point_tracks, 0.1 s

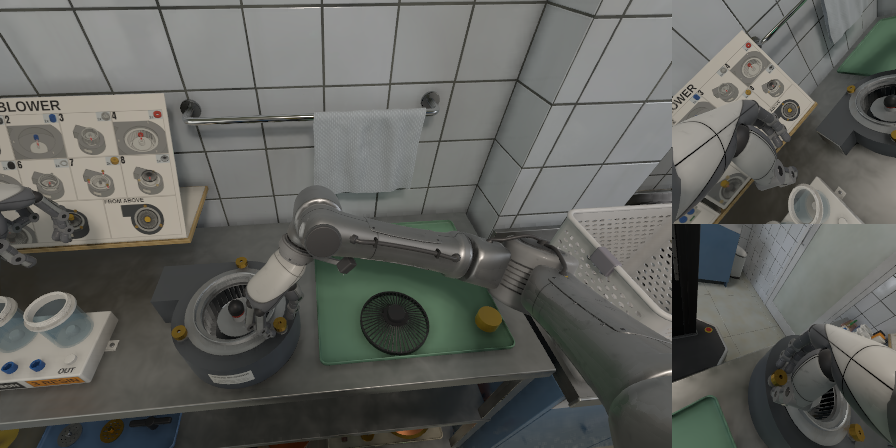R -106 183 597, 1 72 70, -80 42 -42, 30, tips 15 28 134, 26 74 135, 7 74 135, -11 44 71. L -477 37 519, 0 73 69, -25 67 -70, 40, tips 14 -22 134, 25 -79 135, 7 -79 135, -11 -43 71. Base. Camera 662, 0 -73 -69
0: (269.1, 282.6, 0.513)
1: (290.1, 312.9, 0.607)
2: (266.8, 327.4, 0.586)
3: (0.015, 0.028, 0.134)
4: (0.026, 0.074, 0.135)
5: (0.007, 0.074, 0.135)
6: (-0.011, 0.044, 0.071)
10: (-11.4, 186.9, 0.436)
11: (26.4, 259.5, 0.498)
12: (59.5, 233.2, 0.540)
13: (0.014, -0.022, 0.134)
14: (0.025, -0.079, 0.135)
15: (0.007, -0.079, 0.135)
16: (-0.011, -0.043, 0.071)
base: (0.000, 0.000, 0.000)

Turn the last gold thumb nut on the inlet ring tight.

0: (269.0, 281.8, 0.513)
1: (285.6, 309.8, 0.611)
2: (270.8, 331.4, 0.579)
6: (-0.011, 0.044, 0.070)
10: (-11.6, 186.8, 0.436)
11: (26.2, 259.6, 0.497)
12: (59.6, 233.1, 0.540)
16: (-0.011, -0.044, 0.071)
